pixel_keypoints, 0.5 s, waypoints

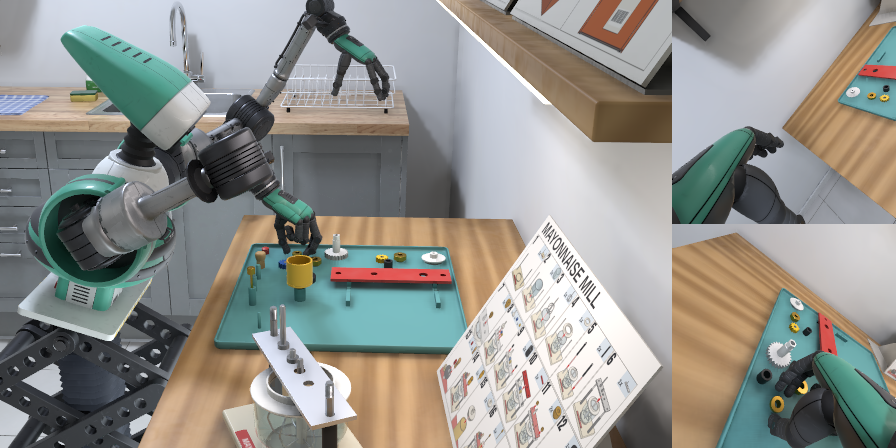R -82 52 1627, 0 94 35, 98 8 -20, 28, tips 15 25 124, 23 68 126, 6 69 125, -10 40 66, -22 39 60. L 52 -310 1840, -1 94 35, -92 -14 36, 96, tips 15 12 123, 21 -106 124, 4 -106 125, -13 -107 122, -28 -104 102. Base. Camera 640, 0 -94 -35

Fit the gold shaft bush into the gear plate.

R460458500451537500469539501t500504500i500494499m500495500r500500500l501500500 L522227500498301500544307500 B500500500
